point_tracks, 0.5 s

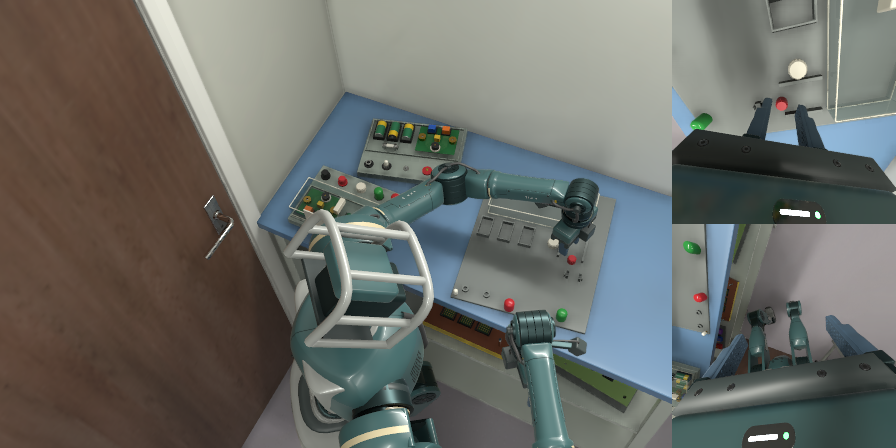R 367 289 1397, 15 53 84, 15 82 -55, 110. L 563 50 1731, 14 53 83, 70 -65 30, 33. Base. Camera 2477, -15 -53 -84
0: (527.8, 347.6, 1.297)
1: (513.5, 340.7, 1.433)
2: (533.1, 403.2, 1.362)
10: (575.0, 216.7, 1.631)
11: (574.7, 236.3, 1.739)
12: (561.3, 250.8, 1.723)
base: (0.000, 0.000, 0.000)

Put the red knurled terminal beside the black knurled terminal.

0: (527.7, 347.6, 1.297)
1: (513.4, 340.6, 1.433)
2: (533.0, 403.1, 1.362)
10: (579.8, 225.4, 1.638)
11: (576.1, 242.6, 1.750)
12: (569.7, 260.5, 1.727)
